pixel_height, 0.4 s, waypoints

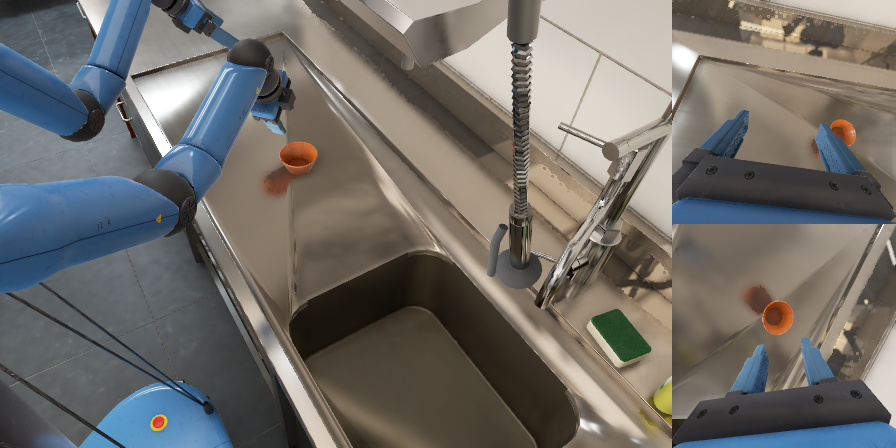R -115 704 909, 15 88 45, 28 -47 84, 47. L -263 644 1148, 59 74 33, 48 1 -88, 94. Camera 1155, 0 76 65, 100 0 0

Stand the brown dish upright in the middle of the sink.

R284138390 L227055450
